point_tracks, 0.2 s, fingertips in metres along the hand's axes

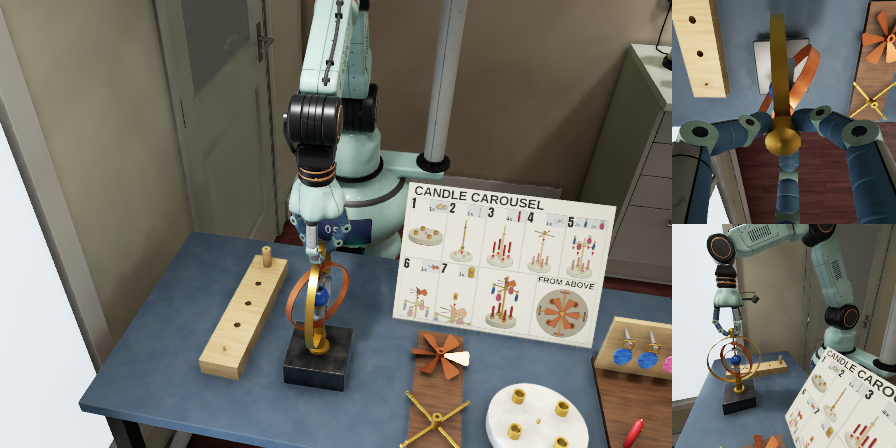R -31 45 995, 0 80 61, 74 41 -54, 22, tips 0 -20 145, 17 6 145, -14 14 145. Base. Camera 1769, 1 -80 -60
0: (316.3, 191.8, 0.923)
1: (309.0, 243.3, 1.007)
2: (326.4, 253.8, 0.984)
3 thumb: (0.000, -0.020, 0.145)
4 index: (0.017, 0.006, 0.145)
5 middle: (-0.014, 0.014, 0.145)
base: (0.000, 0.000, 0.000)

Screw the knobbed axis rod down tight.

0: (316.3, 193.9, 0.925)
1: (312.1, 246.1, 1.006)
2: (323.3, 253.2, 0.991)
3 thumb: (0.000, -0.007, 0.140)
4 index: (-0.005, 0.003, 0.135)
5 middle: (-0.001, -0.005, 0.135)
